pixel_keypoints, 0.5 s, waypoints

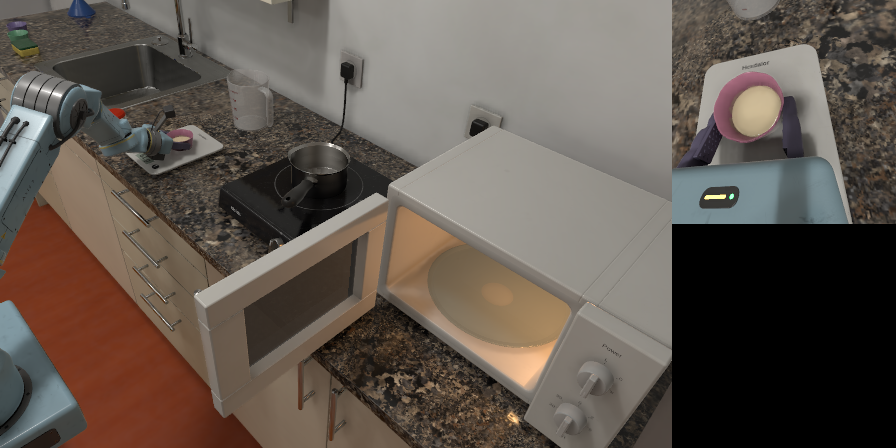R -403 -209 1365, 61 -3 79, 71 47 -53, 66. Base. Camera 751, 5 -78 -63

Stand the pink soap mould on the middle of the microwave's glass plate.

R308375500341373499357390502
